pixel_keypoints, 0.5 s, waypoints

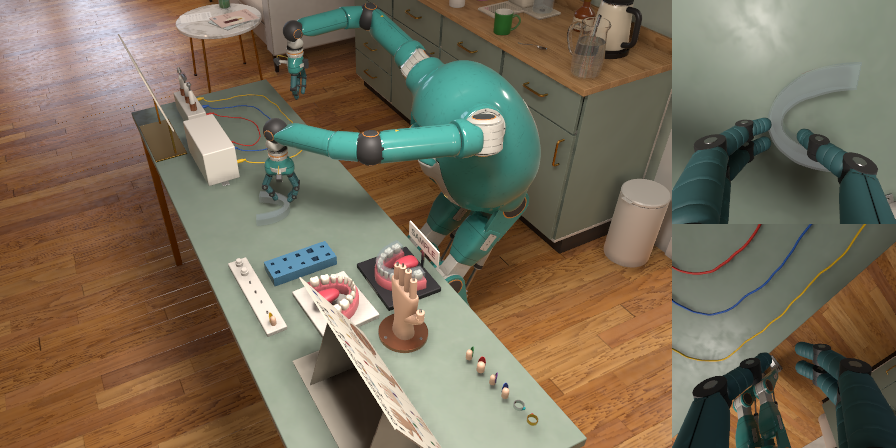R -139 -486 2330, 4 77 63, 25 -62 74, 25, tips 0 -22 146, 12 20 147, -12 20 147. L -167 -87 1968, 3 78 63, -100 3 1, 28, tips 0 23 145, 12 -22 147, -12 -22 146. Base. Camera 2039, -4 -77 -63

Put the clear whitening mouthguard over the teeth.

R459257500460308498463298502t500500500i500499500m500501500 L447420505444468505457467505t500495500i500505500m500505500 B500500500
